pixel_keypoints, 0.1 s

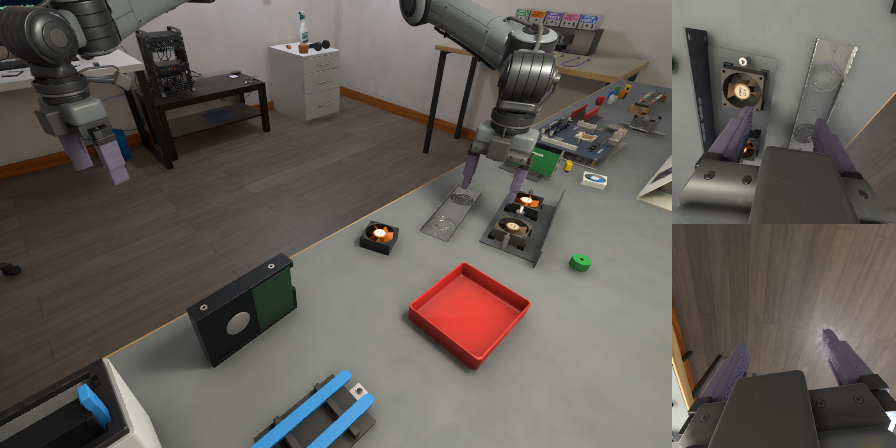R -418 -98 609, -1 80 61, -88 -30 38, 94. L 301 -71 677, -1 79 61, -81 -36 46, 76. Base. Camera 439, 1 -80 -61

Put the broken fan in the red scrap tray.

R234314500 L695369459647446465700471462 B500500500
